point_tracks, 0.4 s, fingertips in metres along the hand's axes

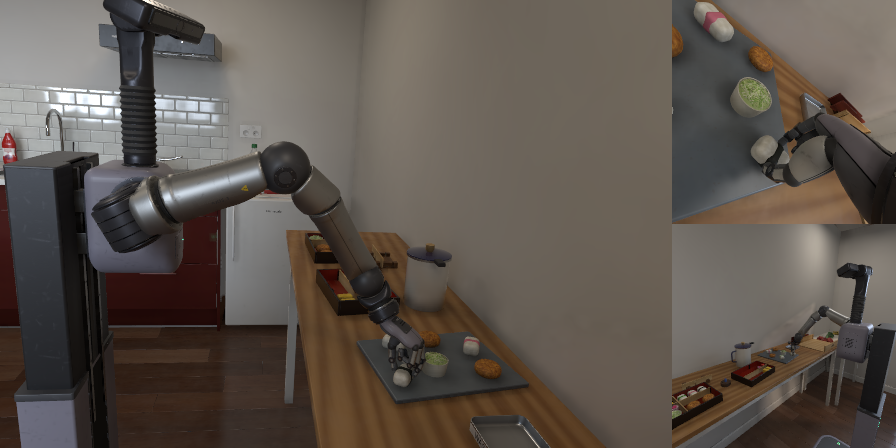R 142 296 965, -7 97 25, 88 17 -44, 18, tips 13 18 104, 13 60 105, 5 37 59, -8 34 52. Base. Camera 557, 7 -97 -25
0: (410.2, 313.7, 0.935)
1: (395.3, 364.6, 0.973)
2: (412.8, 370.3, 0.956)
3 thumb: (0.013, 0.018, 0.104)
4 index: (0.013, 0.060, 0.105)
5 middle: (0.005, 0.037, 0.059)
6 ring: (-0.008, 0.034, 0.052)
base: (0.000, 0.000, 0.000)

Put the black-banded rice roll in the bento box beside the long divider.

0: (411.3, 302.5, 0.929)
1: (399.8, 355.3, 0.963)
2: (410.3, 358.6, 0.953)
3 thumb: (0.013, 0.022, 0.104)
4 index: (0.013, 0.057, 0.105)
6 ring: (-0.008, 0.035, 0.051)
